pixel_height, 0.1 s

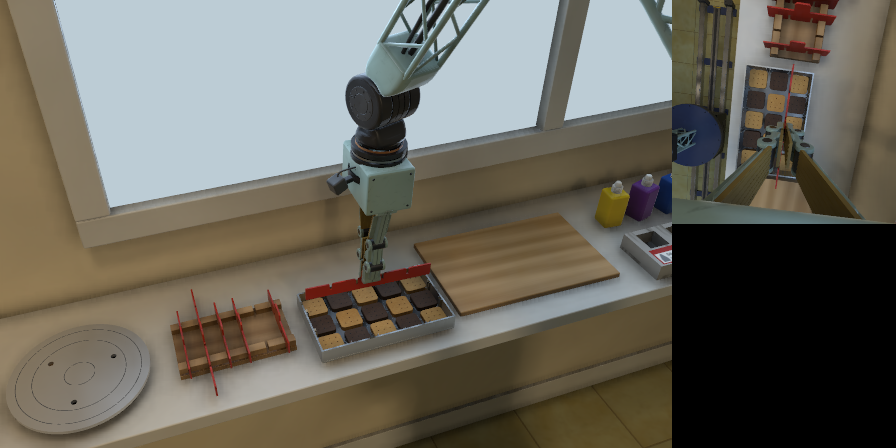R 52 777 904, -4 100 -2, -32 0 95, 2. Camera 873, -1 60 80, 100 1 0

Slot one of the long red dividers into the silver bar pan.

R369273085500500500498
